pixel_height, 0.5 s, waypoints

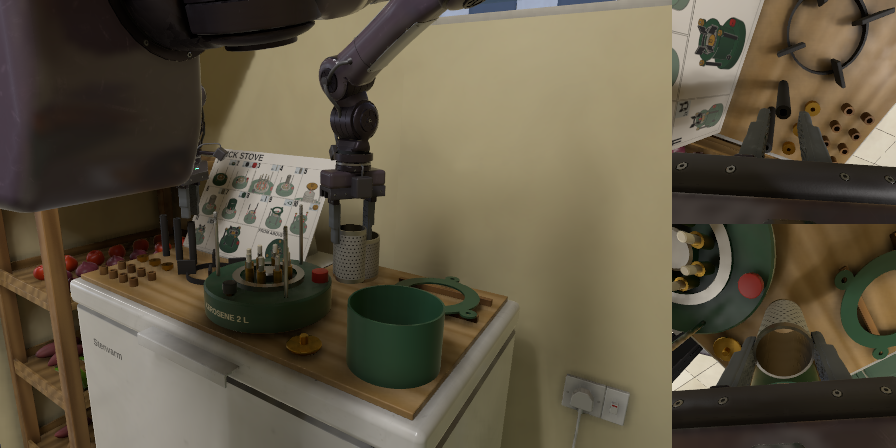R 33 232 812, 0 100 0, 90 0 43, 55. L -351 259 1085, 0 100 0, -25 0 -97, 29. Base. Camera 407, 0 25 97, 100 -2 0

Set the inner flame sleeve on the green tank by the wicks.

R294200232500501501493 L189211148500499500500 B500500500
